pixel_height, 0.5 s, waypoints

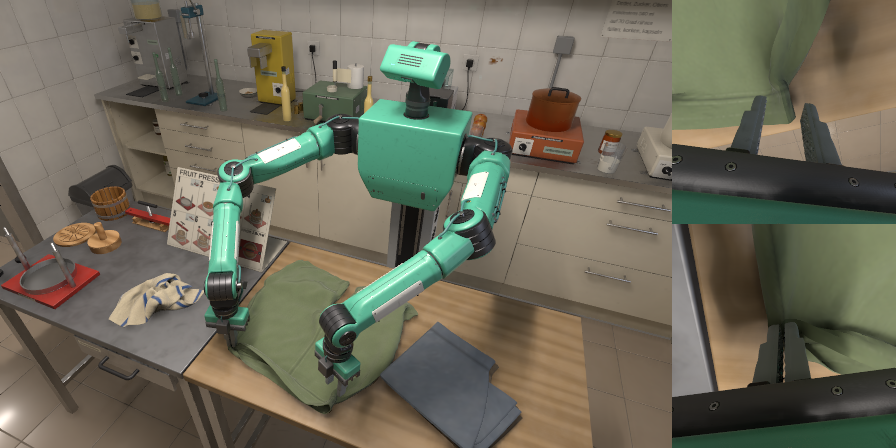R -304 963 773, -1 100 -5, 99 1 -13, 3. L -5 906 596, -5 100 -3, 65 0 -76, 33. Camera 985, 0 58 82, 100 0 0

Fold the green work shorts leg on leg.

R231341021500500500501 L341371096502497498507
